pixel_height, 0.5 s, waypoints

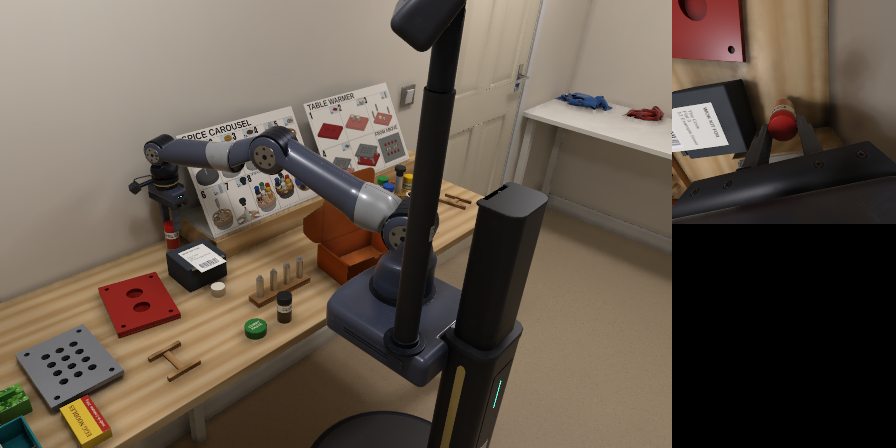R -426 795 1323, 1 100 1, -80 0 60, 37. Base. Camera 902, 2 50 86, 100 -5 0

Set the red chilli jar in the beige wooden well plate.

R196202188500500500488 B500500500
